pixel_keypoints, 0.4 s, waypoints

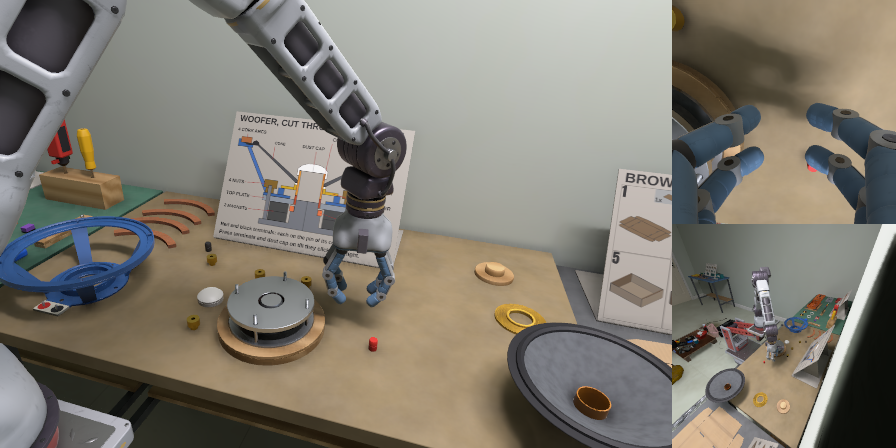R 35 113 722, -6 89 44, 100 8 -3, 34, tips 18 -25 146, 18 25 147, -18 25 146, -18 -25 146. Base. Camera 488, 5 -89 -45

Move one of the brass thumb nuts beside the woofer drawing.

R510483538493582515518569555t500500500i500500500m500500500r500500500 B500500500
